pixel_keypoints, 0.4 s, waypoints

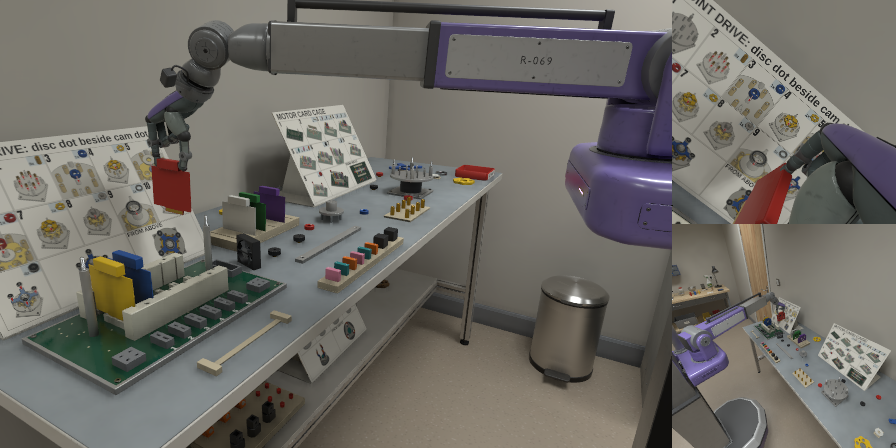R -310 -117 869, -3 95 30, -87 -17 47, 28, tips 15 12 122, 16 77 123, 7 32 70, -8 28 64, -17 31 56. Base. Camera 394, 2 -95 -32

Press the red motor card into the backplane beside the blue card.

R296337325312455337298451332t501516498i502482498m500500500r500500499l501500501 B500500500
